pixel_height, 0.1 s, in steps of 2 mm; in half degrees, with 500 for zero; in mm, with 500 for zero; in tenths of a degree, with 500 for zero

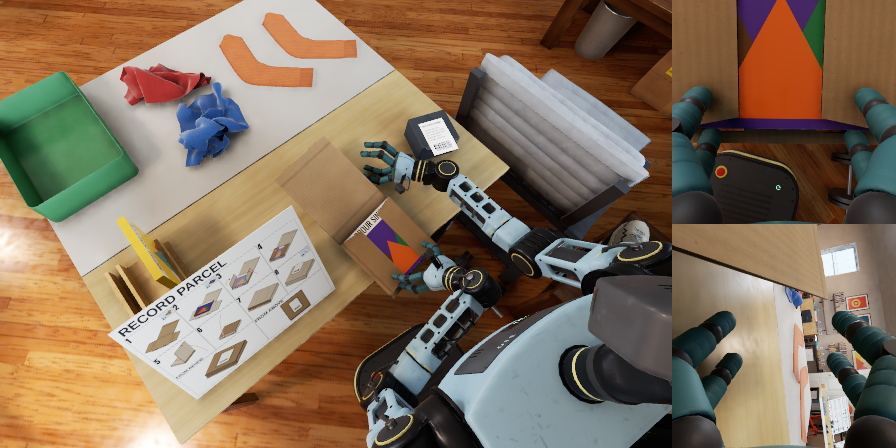R 96 926 586, -95 12 28, -5 -97 23, 70, tips 19 -43 131, 19 43 131, -19 44 131, -19 -43 131. L 217 967 291, -45 77 46, 68 -4 73, 104, tips 18 60 131, 19 -60 131, -19 -60 131, -19 60 131. Base. Camera 1789, 1 92 39, 100 -1 0

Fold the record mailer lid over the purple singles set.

R359163431500500500501t500500500i500500500m500500500r500500500 L413264409497500498485t499495501i500508502m500501501r500500500 B500500500
